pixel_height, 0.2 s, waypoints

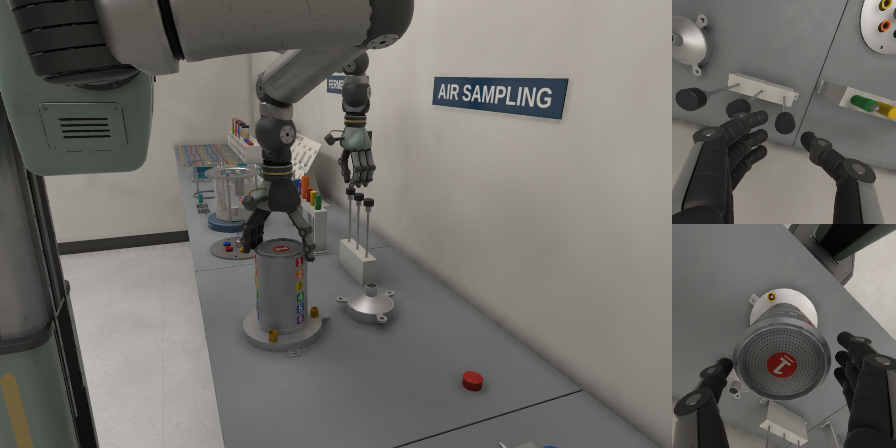R -109 336 832, 1 100 0, -90 1 44, 119, tips 0 -70 145, 23 67 147, 0 67 146, -23 68 147. L 52 272 1192, -1 100 0, -53 -1 84, 37, tips 0 29 145, 23 -27 147, 0 -27 146, -23 -27 147. Base. Camera 527, 1 32 95, 100 -2 0

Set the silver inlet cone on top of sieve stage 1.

R284236216500500500490t500507500i500495500m500494500r500495500 L352179255500500500499t500501500i500500500m500499500r500500500 B500500500
